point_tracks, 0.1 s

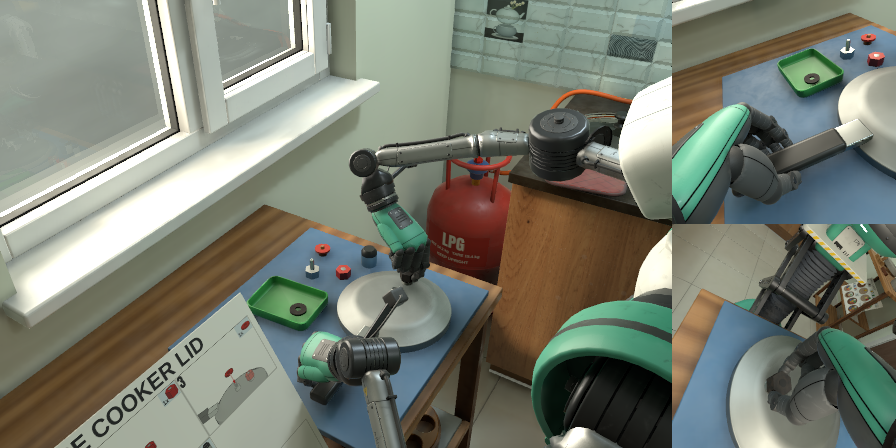R 135 88 1196, 1 83 56, 67 41 -62, 10, tips 16 29 124, 15 65 125, 7 45 63, -10 43 56, -22 42 51. L 5 233 1035, 22 55 81, 84 32 -44, 26, tips 15 -25 124, 21 -66 126, 4 -66 125, -12 -66 122, -28 -65 109. Base. Camera 819, -3 -83 -56
0: (410.4, 216.6, 1.129)
1: (401.0, 266.6, 1.205)
2: (413.1, 274.0, 1.186)
3: (0.016, 0.029, 0.124)
4: (0.015, 0.065, 0.125)
5: (0.007, 0.045, 0.063)
6: (-0.010, 0.043, 0.056)
7: (-0.022, 0.042, 0.051)
10: (321.0, 337.7, 0.938)
11: (350.5, 373.4, 1.025)
12: (326.5, 361.5, 1.045)
13: (0.015, -0.025, 0.124)
14: (0.021, -0.066, 0.126)
15: (0.004, -0.066, 0.125)
16: (-0.012, -0.066, 0.122)
17: (-0.028, -0.065, 0.109)
base: (0.000, 0.000, 0.000)

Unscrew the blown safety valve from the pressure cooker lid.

0: (409.5, 216.9, 1.127)
1: (401.9, 269.4, 1.198)
2: (412.3, 271.4, 1.192)
3: (0.016, 0.047, 0.118)
4: (0.019, 0.047, 0.119)
7: (-0.021, 0.041, 0.052)
10: (320.8, 337.9, 0.938)
11: (346.4, 371.7, 1.028)
12: (330.2, 363.6, 1.042)
13: (0.014, -0.057, 0.112)
14: (0.021, -0.050, 0.120)
15: (0.004, -0.058, 0.122)
16: (-0.012, -0.061, 0.120)
17: (-0.027, -0.063, 0.108)
